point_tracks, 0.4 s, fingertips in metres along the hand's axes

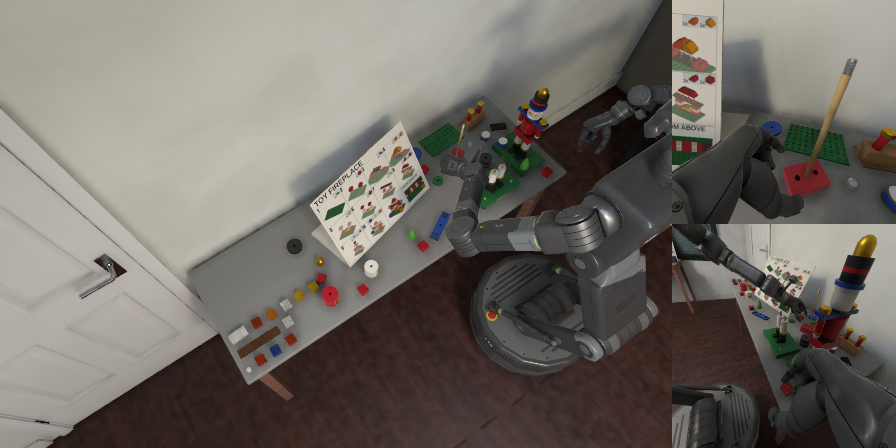R 891 -262 1743, -2 83 55, -98 -12 15, 24, tips 15 20 124, 15 74 126, 7 43 74, -10 40 66, -22 39 59. L 450 -249 1895, 33 -18 93, 91 34 -25, 43, tips 15 -7 124, 15 -87 125, 6 -44 74, -10 -40 66, -22 -39 59. Base. Camera 1684, -8 -45 -89
0: (599.3, 115.8, 1.677)
1: (595.2, 148.9, 1.740)
2: (582.0, 147.7, 1.746)
3 thumb: (0.015, 0.020, 0.124)
4 index: (0.015, 0.074, 0.126)
5 middle: (0.007, 0.043, 0.074)
6 ring: (-0.010, 0.040, 0.066)
7 little: (-0.022, 0.039, 0.059)
10: (449.5, 159.9, 1.784)
11: (461.0, 160.4, 1.887)
12: (445.0, 155.3, 1.903)
13 thumb: (0.015, -0.007, 0.124)
14 index: (0.015, -0.087, 0.125)
15 middle: (0.006, -0.044, 0.074)
16 ring: (-0.010, -0.040, 0.066)
17 little: (-0.022, -0.039, 0.059)
base: (0.000, 0.000, 0.000)

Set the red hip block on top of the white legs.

5 middle: (0.007, 0.044, 0.073)
6 ring: (-0.010, 0.040, 0.065)
7 little: (-0.021, 0.039, 0.060)
10: (451.3, 159.0, 1.837)
11: (461.8, 159.2, 1.941)
12: (447.4, 154.7, 1.955)
13 thumb: (0.015, -0.012, 0.124)
14 index: (0.015, -0.083, 0.125)
17 little: (-0.021, -0.040, 0.059)
